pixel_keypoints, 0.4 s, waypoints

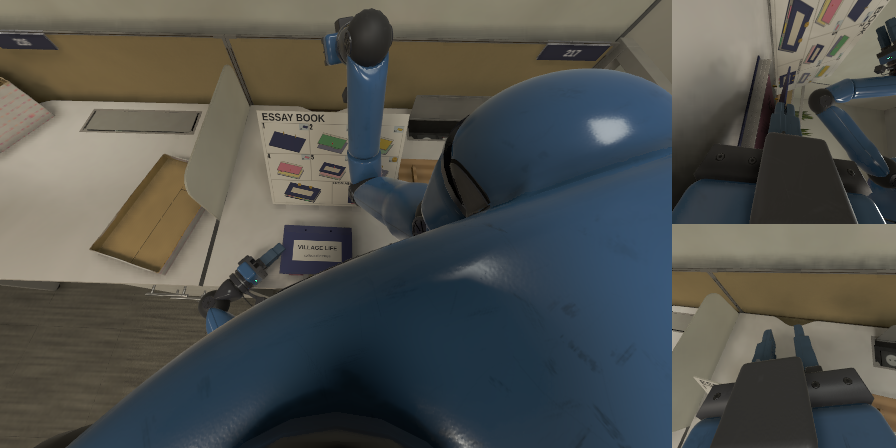R -1 -424 552, -25 -53 81, 96 -27 11, 29. L -170 76 678, 69 -63 35, 10 -40 -91, 2. Base. Head -34 66. Camera 1455, 0 -40 -92

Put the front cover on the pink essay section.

L411574508443531513444533500 B500500500 E501500
